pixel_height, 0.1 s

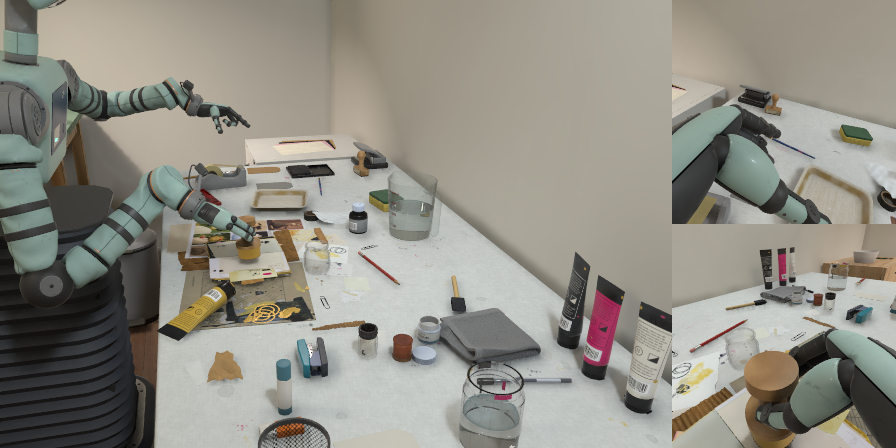R -189 494 1161, 59 68 43, 61 -3 -79, 20, tips 13 17 105, 20 49 106, 6 51 106. L -287 372 1642, 62 57 -53, -65 0 -76, 61, tips 13 11 103, 13 -89 104, 5 -36 62. Base. Camera 575, 0 37 93, 100 0 0

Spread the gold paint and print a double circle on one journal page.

R247236074499500505485t502516496i498491497m500494498 L233127203500500500499t500500500i500501500m500500500 B500500500
